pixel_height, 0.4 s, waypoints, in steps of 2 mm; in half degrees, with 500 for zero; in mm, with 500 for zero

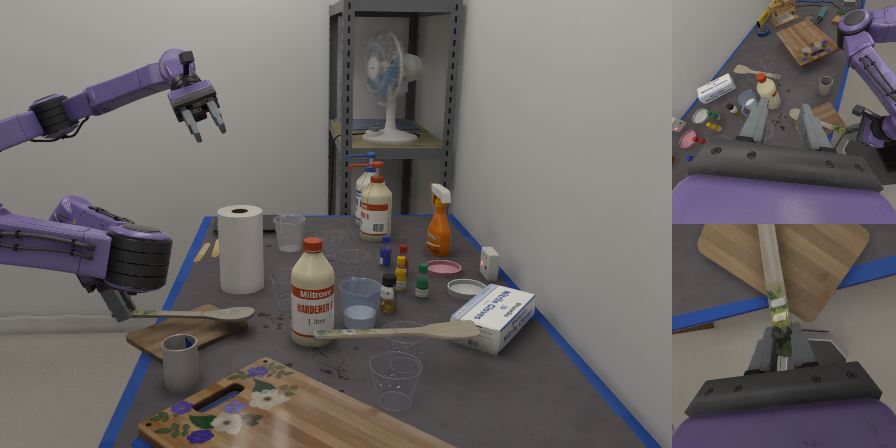R -419 541 1118, 38 93 0, 1 0 -100, 23. L -261 195 1262, 46 53 -71, -89 31 -34, 43. Camera 1391, 0 30 95, 100 -1 0

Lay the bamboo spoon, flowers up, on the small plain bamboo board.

R123313423500501500477 L208129598
